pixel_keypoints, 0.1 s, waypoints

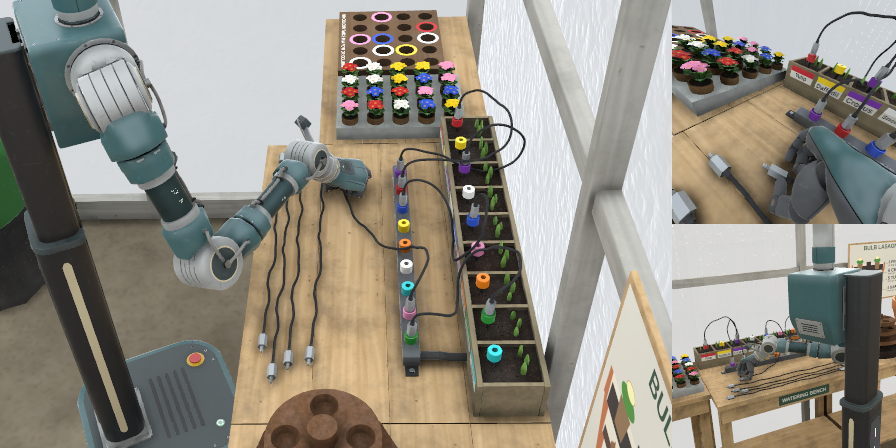R 21 -83 1869, -8 44 90, 96 -21 19, 14, tips 17 26 106, 17 68 107, 7 43 74, -10 40 66, -22 39 59. Base. Camera 1192, -3 -74 -67

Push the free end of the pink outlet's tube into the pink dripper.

R513409503499451502516446503t500500500i499501500m500500500r500500499l500500500 B500500500
